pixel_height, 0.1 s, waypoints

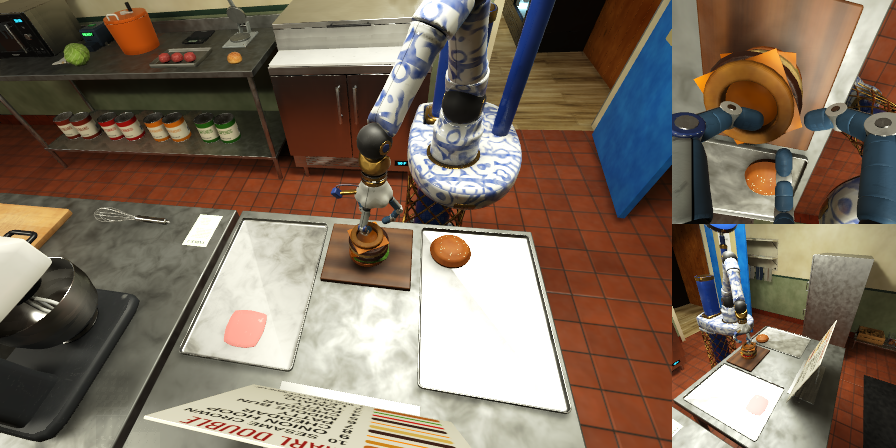R 33 647 554, -3 100 -4, 49 5 87, 43, tips 0 -30 134, 25 15 134, -26 15 133. Base. Camera 755, -8 75 65, 99 10 0

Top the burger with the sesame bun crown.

R372219125499500501523t500488511i511506511m490506511 B500501500
